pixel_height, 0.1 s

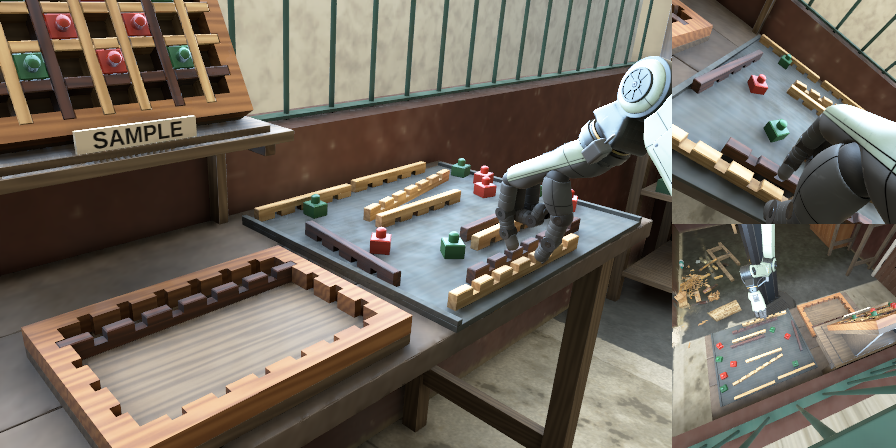R 281 334 768, 0 100 0, -62 0 79, 14, tips 19 33 148, 20 80 150, 8 52 89, -13 48 79. Base. Camera 393, 1 37 93, 100 -3 0

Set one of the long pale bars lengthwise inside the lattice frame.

R526248053500500500496t500504500i500495500m500500499r500500500
